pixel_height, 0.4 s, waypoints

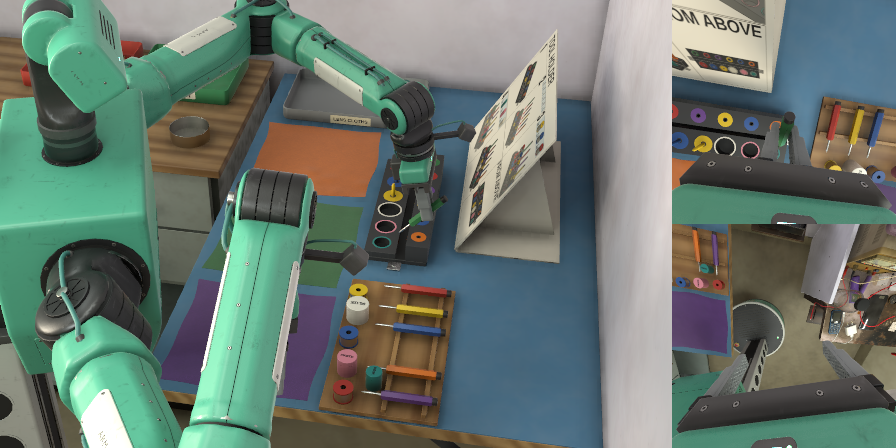R -79 824 843, -8 100 -1, 16 0 -99, 110. L 163 1044 1416, 21 98 -4, -19 0 -98, 14. Base. Camera 1158, 0 60 80, 100 0 0

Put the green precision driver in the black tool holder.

R267346335 L431148143490499446496
